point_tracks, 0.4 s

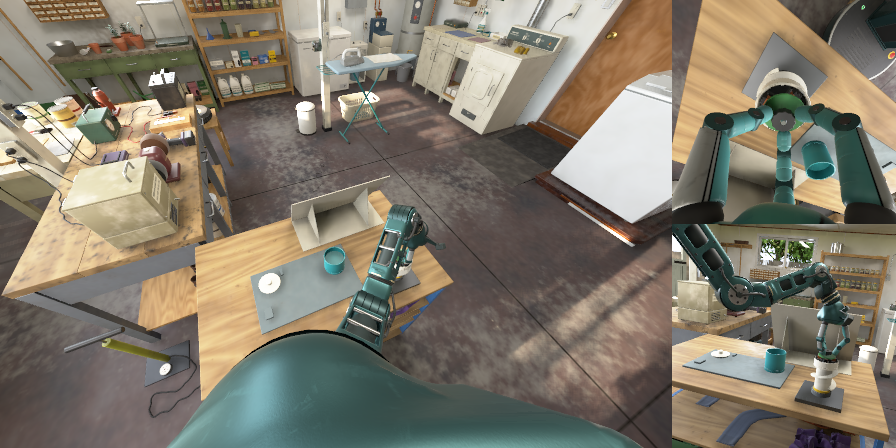R 241 104 801, 0 63 78, -90 34 -28, 29, tips 0 -25 152, 21 12 152, -18 10 151. Base. Camera 1713, 0 -63 -78
0: (411.4, 231.9, 0.708)
1: (407.9, 249.4, 0.808)
2: (396.7, 254.6, 0.795)
3: (0.000, -0.025, 0.152)
4: (0.021, 0.012, 0.152)
5: (-0.018, 0.010, 0.151)
base: (0.000, 0.000, 0.000)

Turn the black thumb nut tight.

0: (411.8, 232.1, 0.708)
1: (406.1, 247.4, 0.814)
2: (399.3, 256.9, 0.789)
3: (0.000, -0.024, 0.152)
5: (-0.020, 0.012, 0.152)
